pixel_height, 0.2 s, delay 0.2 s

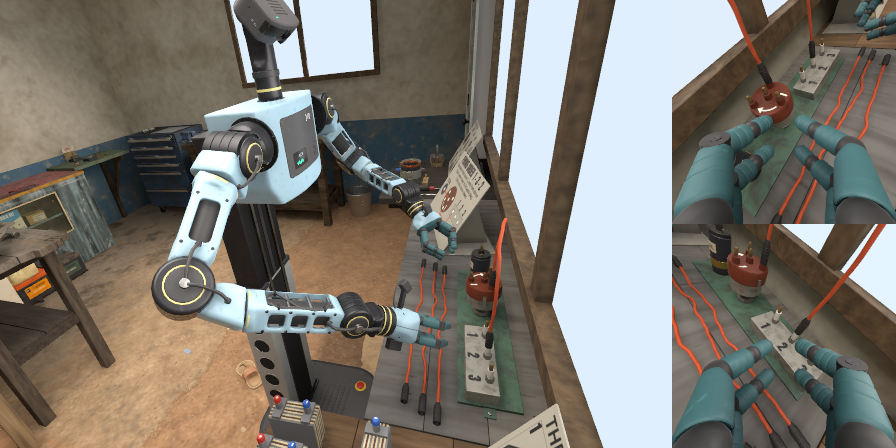R 158 570 571, 81 52 25, 47 -36 -80, 22, tips 19 -19 131, 19 19 131, -19 19 131, -19 -19 131. L 258 546 857, 38 57 -73, -92 28 -27, 22, tips 18 19 131, 19 -19 131, -19 -19 131, -19 20 131. Base. Camera 708, -5 44 89, 99 11 0

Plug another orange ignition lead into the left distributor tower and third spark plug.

R420340124469474544501m500500500r500499500 L432247131550520512499t500500500i500500500m500499500r500500500 B500500500
